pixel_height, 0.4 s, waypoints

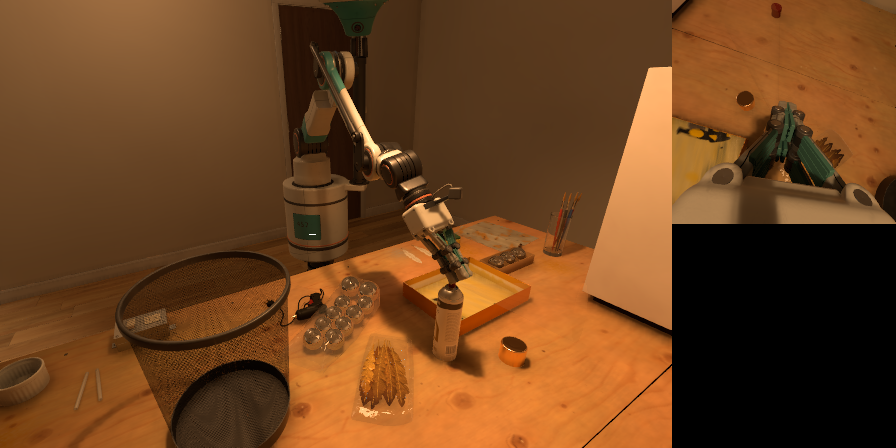R 240 357 591, 39 74 -55, -81 0 -58, 0. Camera 578, -1 38 93, 100 3 0

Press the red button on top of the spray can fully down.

R458275215
